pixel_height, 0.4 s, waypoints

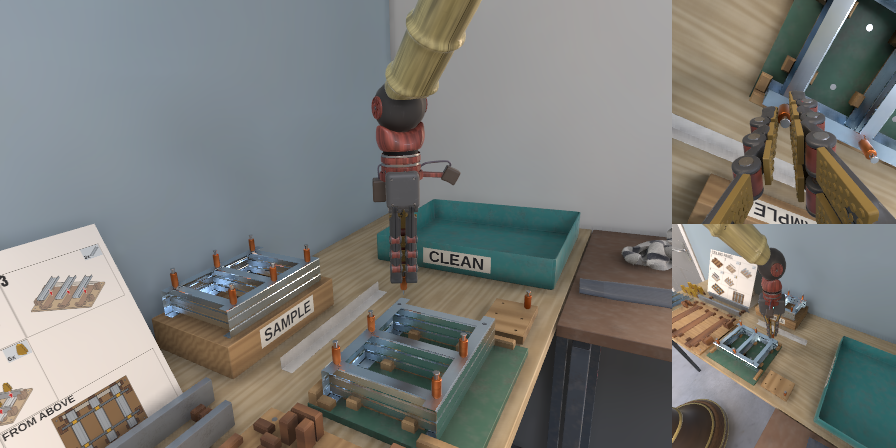R 96 317 730, 0 100 0, -8 0 -100, 9. Base. Camera 431, -2 30 96, 100 7 0

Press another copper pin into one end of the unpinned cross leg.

R398269115499499500491 B500501500
